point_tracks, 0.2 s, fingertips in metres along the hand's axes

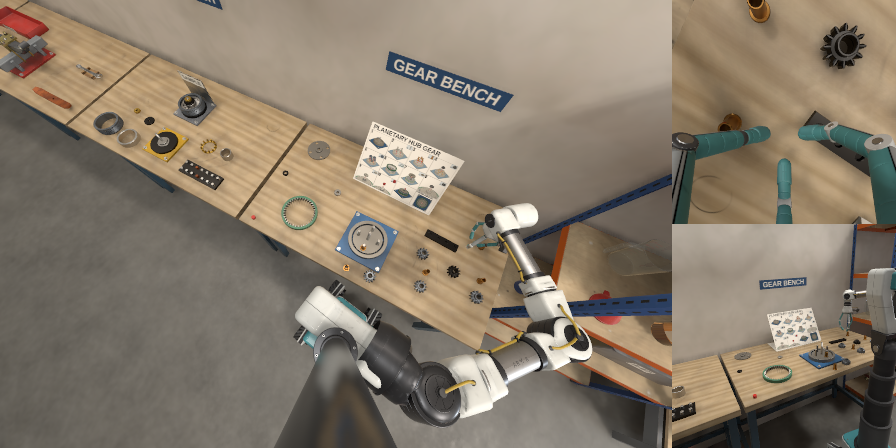R 595 82 1079, 0 37 93, -89 -42 17, 35, tips 0 -23 199, 21 12 199, -21 12 200. Base. Camera 1122, -1 -36 -93
0: (488.2, 232.6, 0.968)
1: (478.6, 244.6, 1.075)
2: (466.2, 239.1, 1.084)
3 thumb: (0.000, -0.023, 0.199)
4 index: (0.021, 0.012, 0.199)
5 middle: (-0.021, 0.012, 0.200)
base: (0.000, 0.000, 0.000)

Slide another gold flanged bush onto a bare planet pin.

0: (502.0, 233.5, 0.978)
1: (491.4, 245.1, 1.085)
2: (478.9, 239.7, 1.095)
